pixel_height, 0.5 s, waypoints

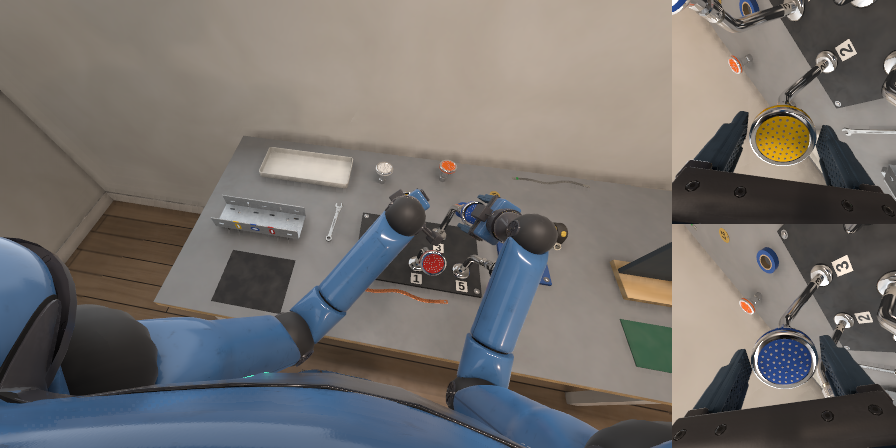R 355 602 427, 1 71 71, -52 61 -60, 76. L 187 604 457, 25 70 66, -78 56 -29, 76. Base. Camera 868, 0 84 55, 100 0 0

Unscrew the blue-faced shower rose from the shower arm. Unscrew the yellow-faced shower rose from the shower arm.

R473212264502596595500 L406203264533595589500 B500499500
